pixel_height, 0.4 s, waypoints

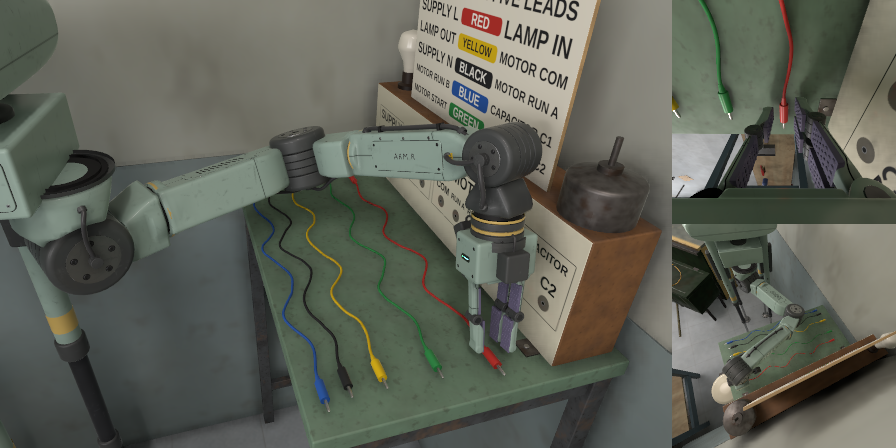R 213 468 490, 6 98 -20, 96 0 29, 27. Base. Camera 504, 1 52 86, 100 -1 0

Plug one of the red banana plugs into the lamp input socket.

R487344018
